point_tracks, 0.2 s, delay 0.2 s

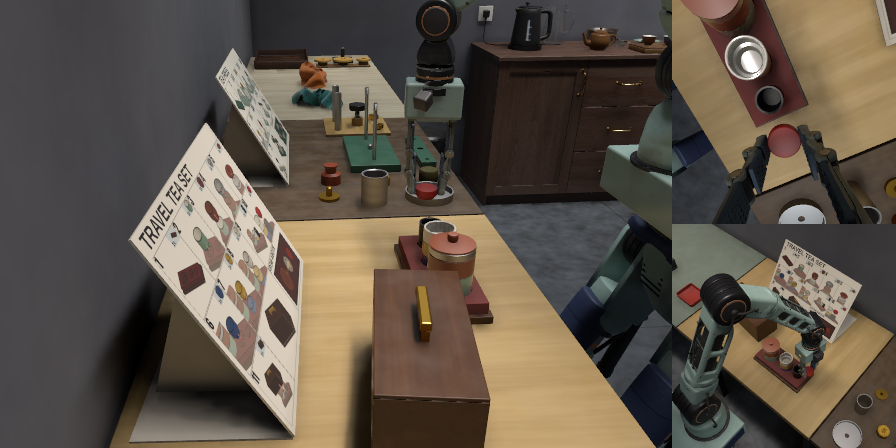R 165 -77 1050, 0 90 43, -100 -4 9, 39. Base. Camera 518, 0 -90 -43
0: (430.7, 115.6, 0.999)
1: (442.5, 181.1, 1.048)
2: (409.5, 179.9, 1.053)
base: (0.000, 0.000, 0.000)

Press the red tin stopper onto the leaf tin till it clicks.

0: (435.9, 127.6, 0.960)
1: (445.4, 195.0, 1.009)
2: (416.6, 194.0, 1.013)
